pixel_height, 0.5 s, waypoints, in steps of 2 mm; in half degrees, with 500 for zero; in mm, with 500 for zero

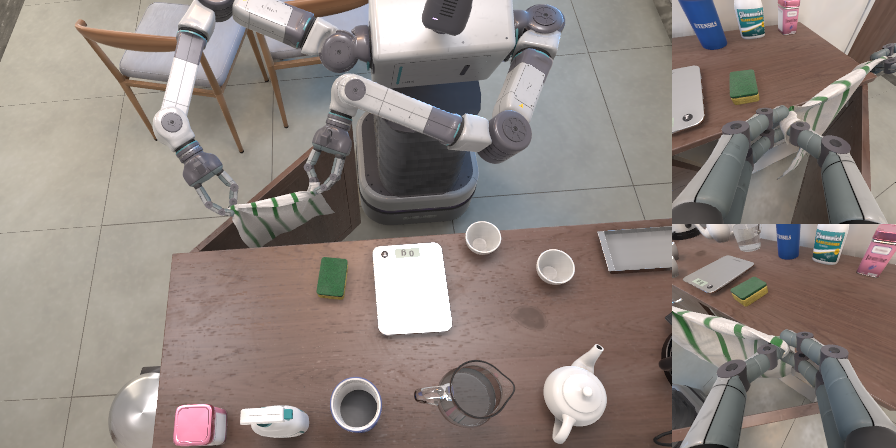R -340 1032 523, 50 55 -67, -80 0 -60, 0, tips 0 -5 146, 12 4 147, -12 1 147. L -130 1032 574, -35 52 -78, -91 0 41, 0, tips 0 4 145, 12 -3 147, -12 0 146. Camera 1971, -8 91 42, 100 8 0

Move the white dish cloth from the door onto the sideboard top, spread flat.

R216221449503523502500t500525485i500480489m500480489 L302206449497528503500t500477486i500521488m500519489
